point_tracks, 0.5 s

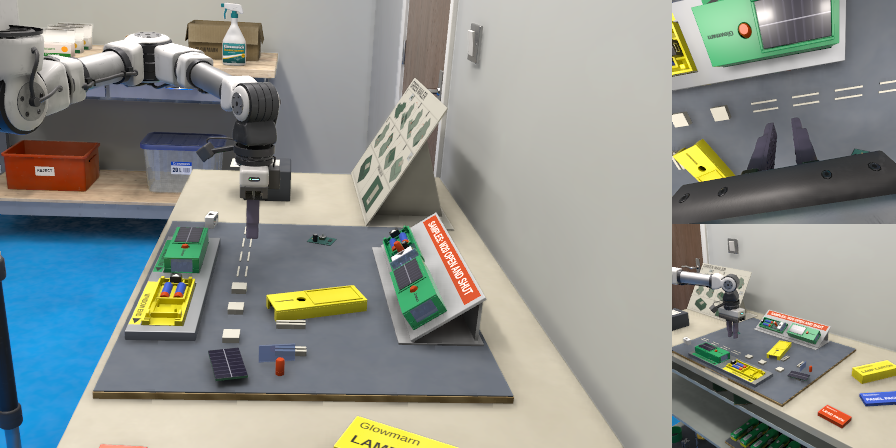R -148 8 1280, -6 94 33, -12 -33 94, 21. Base. Camera 1346, 5 -94 -33
0: (253.0, 161.8, 1.241)
1: (251.5, 231.7, 1.261)
2: (251.2, 223.9, 1.300)
base: (0.000, 0.000, 0.000)

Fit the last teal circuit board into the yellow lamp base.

0: (307.1, 152.3, 1.345)
1: (306.2, 217.0, 1.366)
2: (303.1, 209.9, 1.404)
